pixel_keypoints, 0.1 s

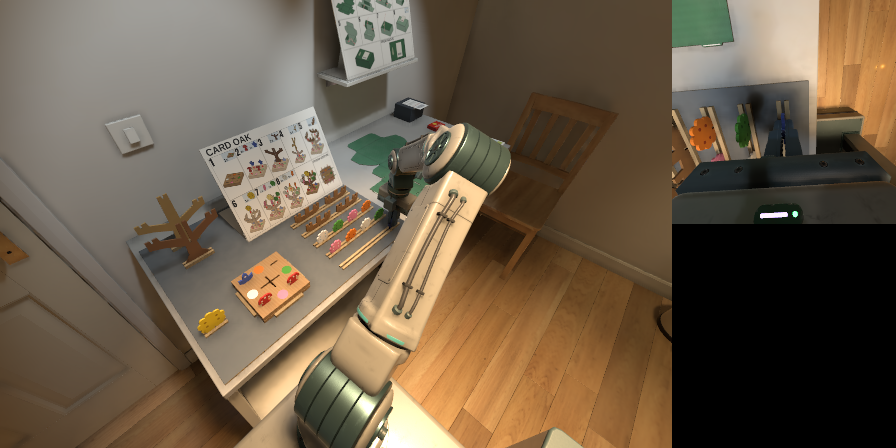R 183 -9 932, 0 71 70, 71 50 -51, 3. Base. Camera 683, 0 -71 -70

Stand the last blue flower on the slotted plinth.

R562446489554489488557492493
